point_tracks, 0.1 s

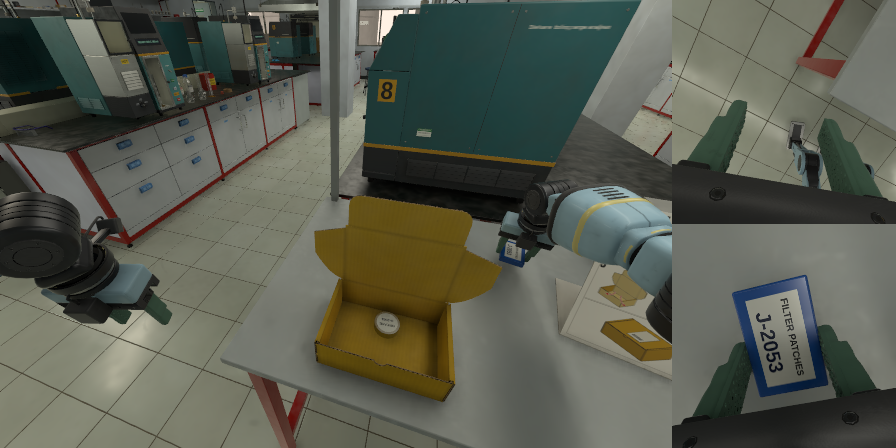R 477 76 701, 14 63 76, 85 31 -42, 55. L -320 152 432, 1 68 73, 100 1 -2, 60. Base. Camera 1394, 0 -80 -60
0: (531.7, 223.4, 0.609)
1: (496.9, 246.5, 0.716)
2: (528.5, 256.4, 0.685)
10: (92.0, 276.6, 0.344)
11: (165.9, 315.2, 0.432)
12: (118.4, 314.5, 0.433)
base: (0.000, 0.000, 0.000)

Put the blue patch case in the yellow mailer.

0: (532.9, 222.8, 0.603)
1: (500.0, 246.9, 0.708)
2: (527.2, 255.5, 0.682)
